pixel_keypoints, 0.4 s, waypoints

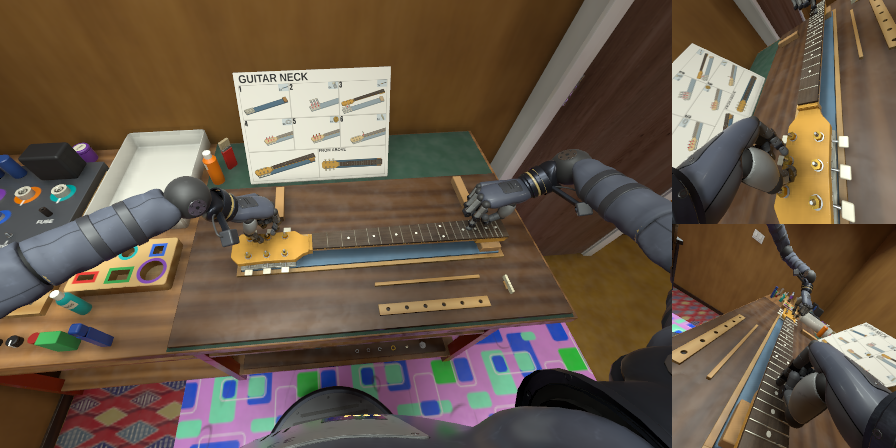R 326 4 692, -32 65 69, -94 -15 -30, 0, tips 21 44 80, 17 51 125, 6 43 75, -10 40 66, -22 39 60. L -165 26 686, 0 59 81, -78 51 -37, 9, tips 15 -30 124, 15 -64 125, 6 -43 73, -10 -41 64, -21 -40 58. Base. Head -9 54. Camera 1493, 0 -59 -81

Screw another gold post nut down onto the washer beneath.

R669448505637503506629501503t500500500i498499499m500500500r500500500l499500500 L419466503429520501431509503t501490498i501507498m500500498r500500499l500500498 B500500500
